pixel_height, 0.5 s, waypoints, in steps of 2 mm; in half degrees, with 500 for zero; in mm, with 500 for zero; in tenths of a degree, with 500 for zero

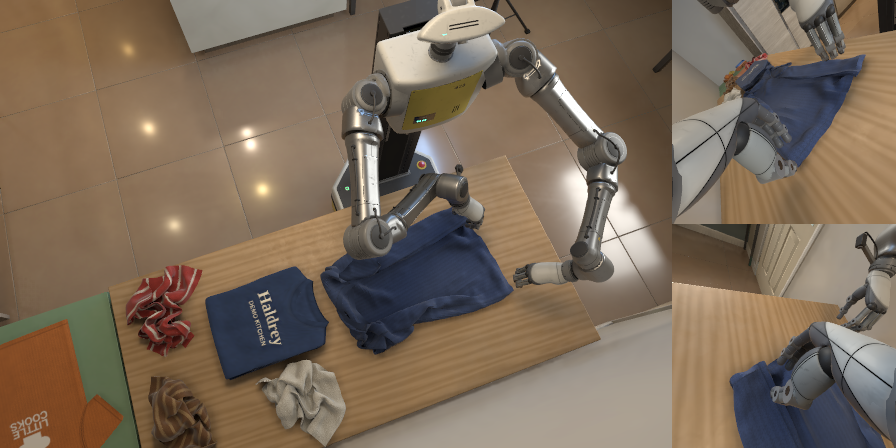R 433 1559 578, -11 99 10, 91 14 -40, 36, tips 14 25 134, 24 76 136, 6 77 136, -11 77 131. L 620 1559 363, -8 100 -2, 100 8 0, 30, tips 15 -28 134, 25 -74 135, 7 -73 135, -11 -74 132. Base. Camera 2459, 0 94 33, 100 0 0

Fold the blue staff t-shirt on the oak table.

R464216442505565513500t500500500i500500500m500500500r500500500 L521283442500528491500t500500500 B500500500
